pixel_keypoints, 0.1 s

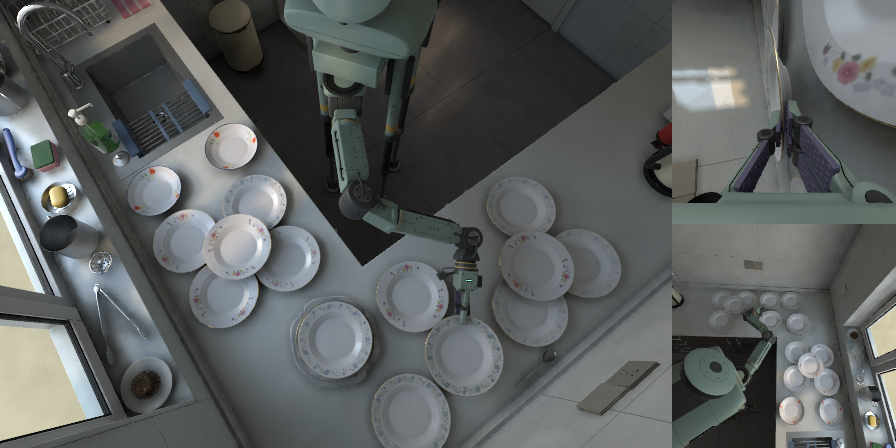R 384 288 1142, -7 100 -5, 7 5 100, 4. Base. Camera 2053, -5 -32 -95

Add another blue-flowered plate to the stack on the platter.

R616577483612637486611636479 B500500500
